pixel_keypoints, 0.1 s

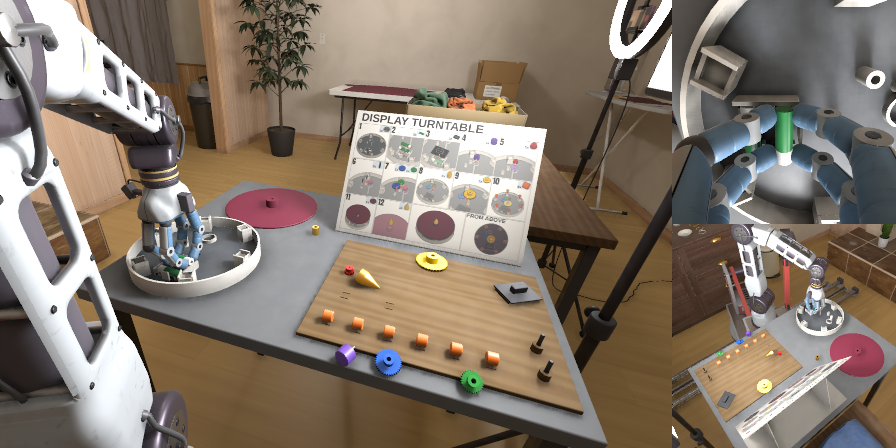R -300 61 640, -2 88 47, 30 -45 84, 10, tips 18 -12 146, 18 13 146, -18 12 147, -18 -13 147. Base. Camera 1168, 5 -88 -48

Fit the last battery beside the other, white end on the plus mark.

R331464505340553510348545497t500505498i500492497m500490496r500509497 B500500500
